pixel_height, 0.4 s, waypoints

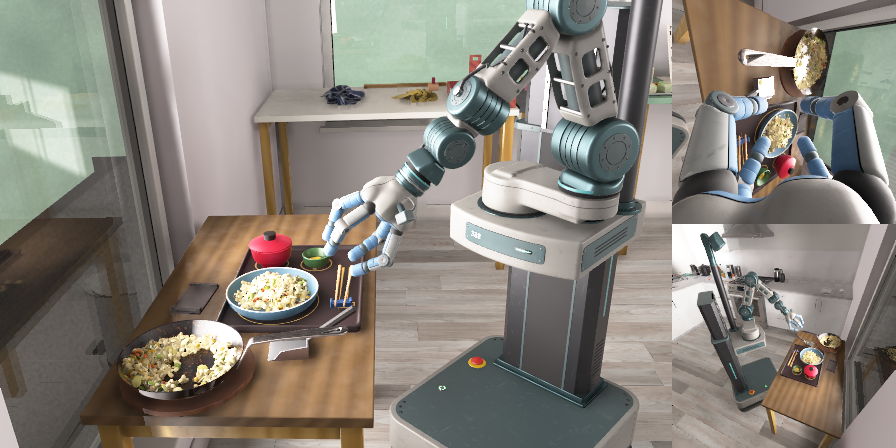R -6 490 1017, -70 72 -4, -54 -49 68, 65, tips 0 -42 157, 42 0 157, 0 42 158, -42 0 157. Base. Camera 693, -2 40 92, 100 4 0

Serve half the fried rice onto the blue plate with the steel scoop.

R343241221500500494501t500499500i500500500m500500500r500500501 B500500500
